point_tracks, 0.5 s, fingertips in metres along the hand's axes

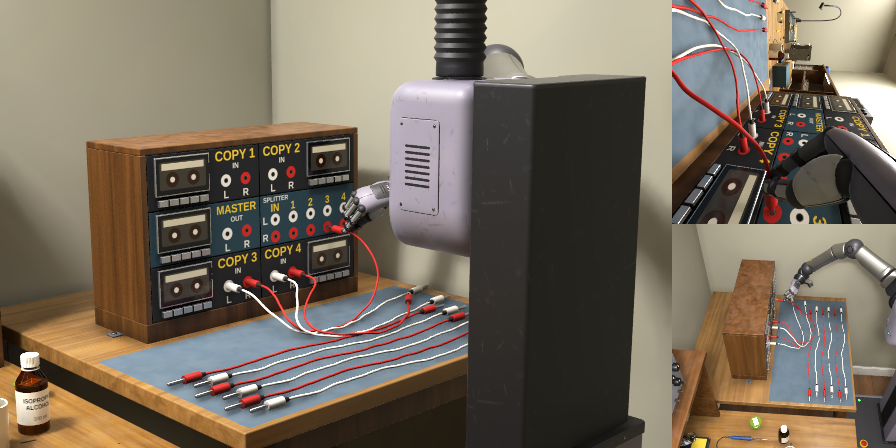R 24 8 1964, -58 63 52, -71 -7 -70, 0, tips 14 32 105, 14 46 106, 5 38 53, -8 36 48. Base. Camera 1334, 0 -98 -19
0: (385.6, 186.2, 1.903)
1: (351.2, 227.5, 1.971)
2: (343.9, 226.8, 1.957)
3 thumb: (0.014, 0.032, 0.105)
4 index: (0.014, 0.046, 0.106)
5 middle: (0.005, 0.038, 0.053)
6 ring: (-0.008, 0.036, 0.048)
base: (0.000, 0.000, 0.000)

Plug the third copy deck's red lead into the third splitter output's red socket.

0: (381.5, 185.5, 1.910)
1: (347.4, 226.5, 1.979)
2: (340.0, 225.8, 1.965)
3 thumb: (0.013, 0.043, 0.102)
4 index: (0.015, 0.035, 0.102)
5 middle: (0.005, 0.037, 0.056)
6 ring: (-0.008, 0.035, 0.049)
